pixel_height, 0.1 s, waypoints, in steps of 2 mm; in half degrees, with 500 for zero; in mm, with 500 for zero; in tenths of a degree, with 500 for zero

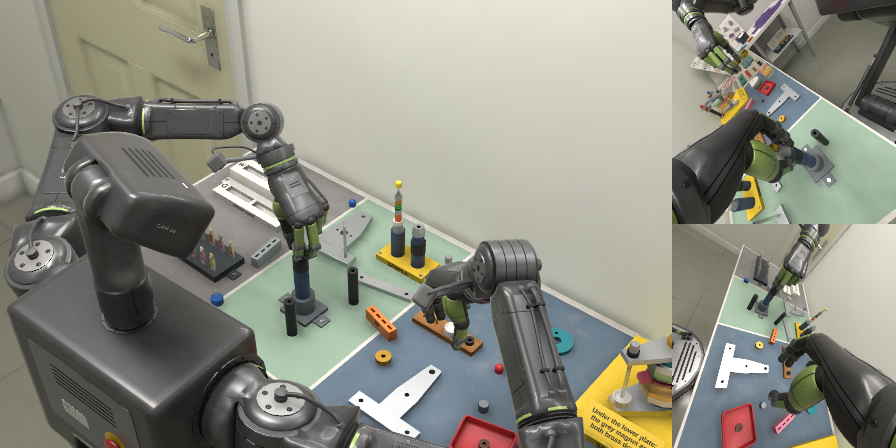R 126 923 908, 0 100 0, -40 0 92, 46, tips 15 17 124, 24 77 125, 7 77 126, -10 40 66, -21 39 60. L -100 978 1159, 1 100 0, -57 0 82, 14, tips 15 -32 124, 25 -59 125, 6 -63 126, -10 -42 56, -22 -42 51. Base. Camera 1926, -2 62 78, 100 3 0

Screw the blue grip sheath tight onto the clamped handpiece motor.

R445326502500499500500t500500500m500500500r500500500l500500501 L296246475500575500488t501488496i498508498m499508497r500500500l500500500 B500500500
